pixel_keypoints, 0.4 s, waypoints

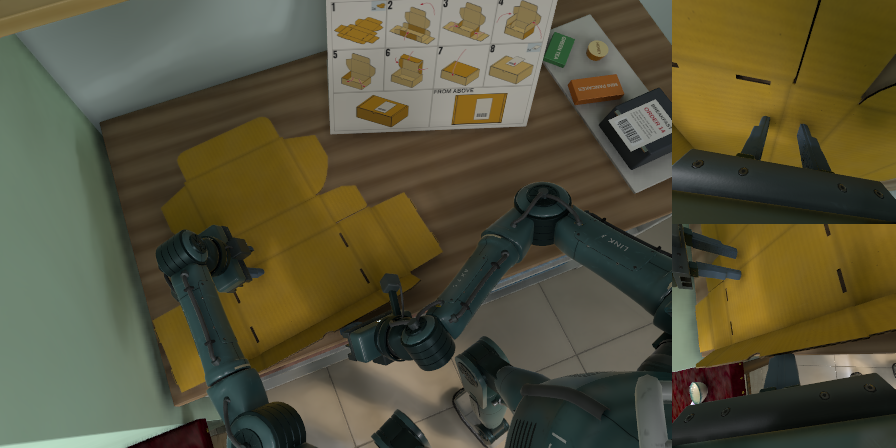R 20 186 910, -54 8 84, 80 -26 54, 0. L -162 72 986, 36 12 92, -46 -84 29, 39. Base. Camera 1793, 0 -33 -94

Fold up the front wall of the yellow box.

R522609492490618504499612501 L382554516411538515425582513 B500500500
